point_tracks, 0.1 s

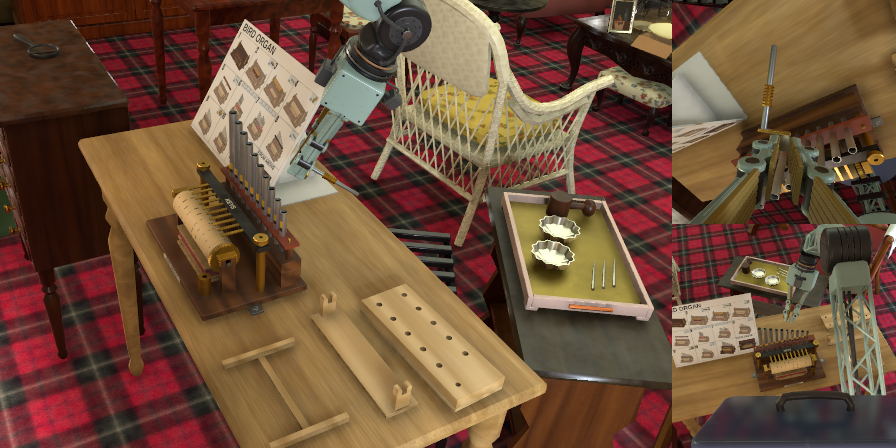R -63 -112 1323, -48 62 62, -14 64 -75, 14. Camera 1648, 7 -82 -57
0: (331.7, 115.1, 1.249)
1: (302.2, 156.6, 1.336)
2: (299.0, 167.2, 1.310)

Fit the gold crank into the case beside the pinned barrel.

0: (337.1, 102.4, 1.212)
1: (296.7, 137.9, 1.295)
2: (292.7, 146.8, 1.274)
